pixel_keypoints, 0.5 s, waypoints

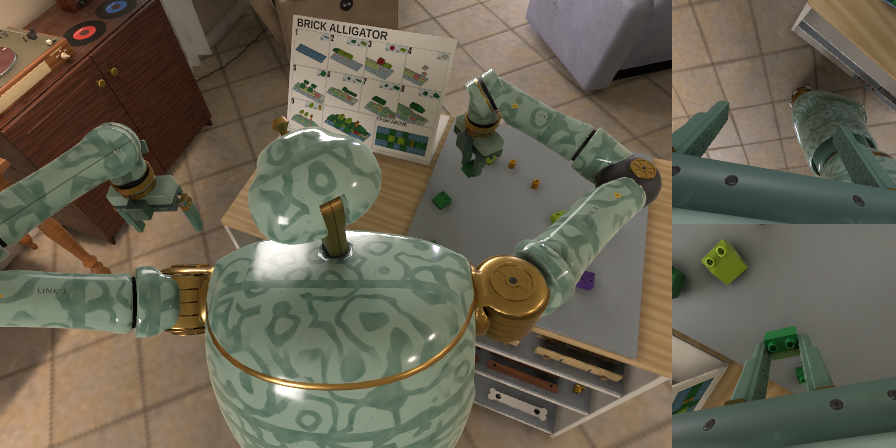R 315 -135 1004, 11 55 83, 40 73 -55, 30. L -328 1 847, 11 56 82, 99 -2 -11, 110. Base. Camera 857, -11 -56 -82

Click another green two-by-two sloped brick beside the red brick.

R550377506546429496554435515 L304442500364498500302500500
